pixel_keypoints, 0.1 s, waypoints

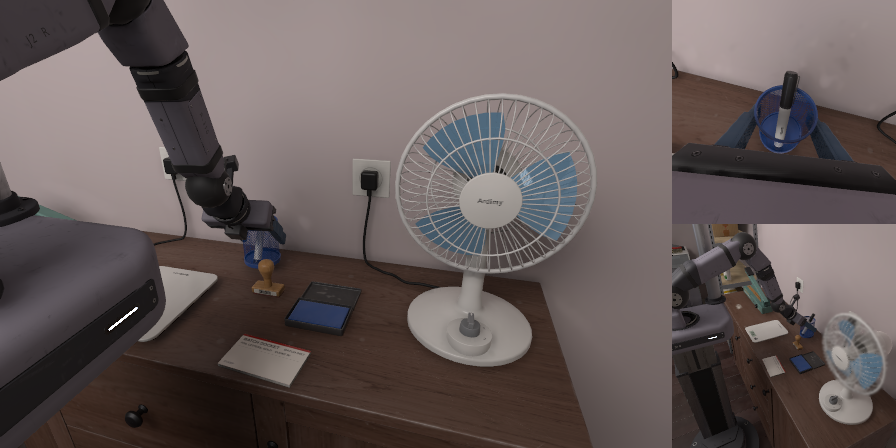R -166 29 887, 14 33 93, 98 5 -17, 80. Camera 452, -1 -92 -40

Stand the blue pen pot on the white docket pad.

R405447426405481435446483435
